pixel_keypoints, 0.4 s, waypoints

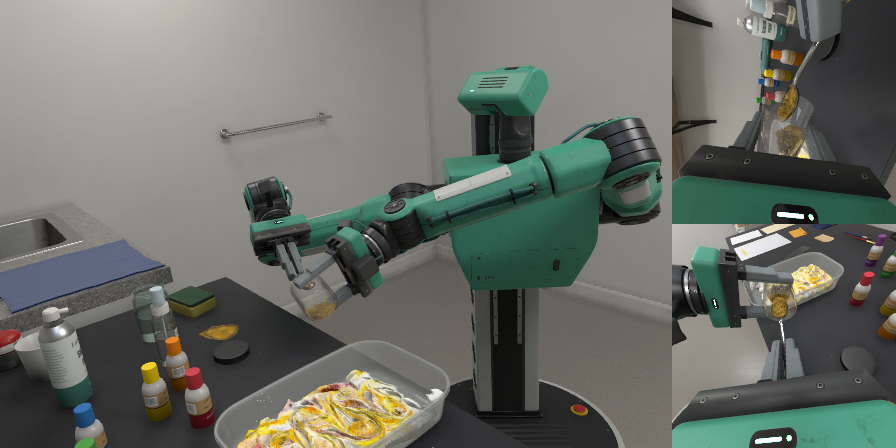R -76 88 951, 35 70 -62, -93 19 -31, 7. L -41 119 848, -76 57 -31, 42 79 44, 57. Camera 480, -10 -95 -29

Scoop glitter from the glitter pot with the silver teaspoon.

R438487497461559505451562508 L528543500482625496466586505
